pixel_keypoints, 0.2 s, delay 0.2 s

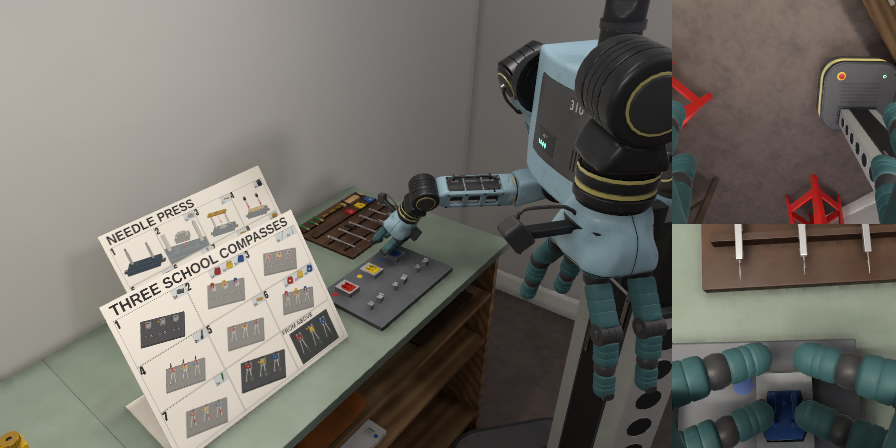R 130 57 1428, -33 59 74, 68 -40 62, 10, tips 19 -13 109, 19 13 109, -19 14 109, -19 -14 109. L 225 94 503, 5 86 51, -17 -49 85, 112, tips 19 66 131, 19 -66 131, -19 -66 131, -19 66 131. Base. Camera 814, -5 -86 -51

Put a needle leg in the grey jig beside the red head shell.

R568487497544533496553524499t500498500i500503500m500503500r500498500 L769482500707589500787730500 B500500500
